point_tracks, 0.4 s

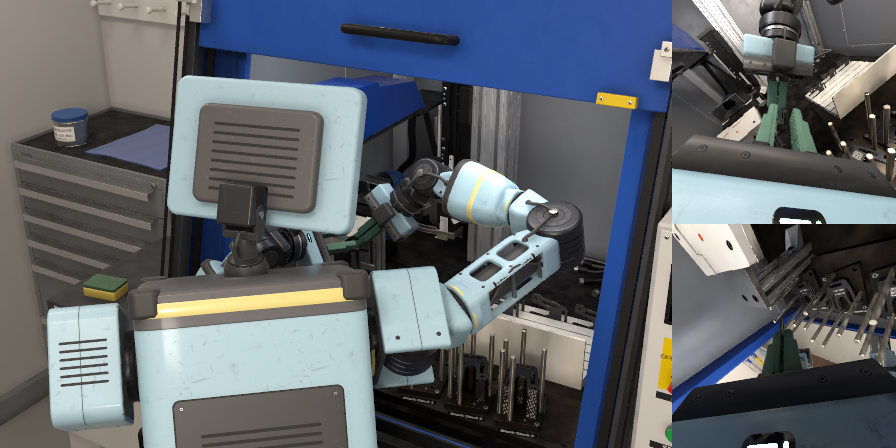R 44 33 1973, -70 59 41, 55 81 -22, 2. L 20 29 1910, 78 -8 62, 34 88 -32, 19. Base. Camera 1083, -2 -91 -41
0: (399.0, 204.4, 1.924)
1: (353.4, 234.9, 1.975)
2: (359.4, 243.7, 1.971)
10: (296.3, 243.3, 1.836)
11: (348.6, 246.4, 1.904)
12: (341.7, 228.7, 1.916)
base: (0.000, 0.000, 0.000)

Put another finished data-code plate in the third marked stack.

0: (399.2, 204.3, 1.924)
1: (353.8, 235.1, 1.975)
2: (359.3, 243.3, 1.970)
10: (303.4, 258.8, 1.842)
11: (350.7, 243.4, 1.916)
12: (344.4, 234.0, 1.921)
